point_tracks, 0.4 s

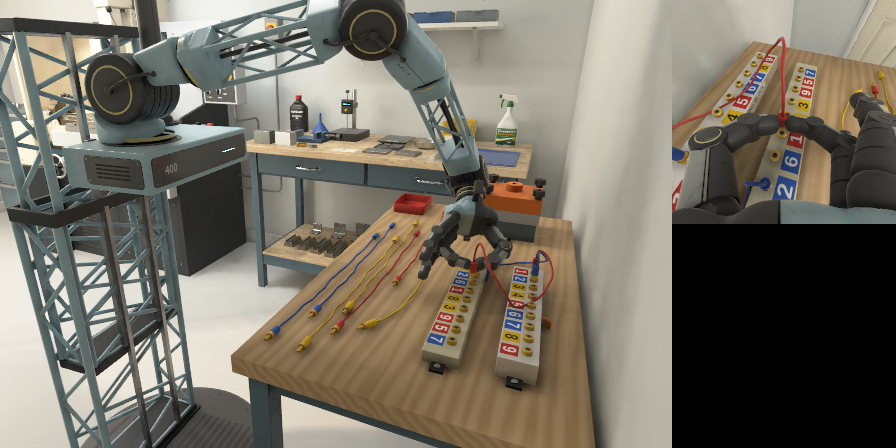R 272 84 902, -17 73 -66, -98 -7 17, 5, tips 0 -17 158, 30 94 176, 0 11 161, -30 94 177. Base. Camera 1350, 0 -94 -35
0: (469.4, 221.3, 0.981)
1: (477.5, 265.8, 0.899)
2: (464.6, 264.7, 0.904)
3: (0.000, -0.017, 0.158)
4: (0.030, 0.094, 0.176)
5: (0.000, 0.011, 0.161)
6: (-0.030, 0.094, 0.177)
base: (0.000, 0.000, 0.000)

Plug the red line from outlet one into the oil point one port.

0: (469.3, 223.8, 0.983)
1: (475.9, 268.7, 0.904)
2: (465.6, 267.8, 0.907)
3: (0.000, -0.009, 0.153)
4: (0.030, 0.095, 0.176)
5: (0.000, -0.002, 0.154)
6: (-0.030, 0.094, 0.176)
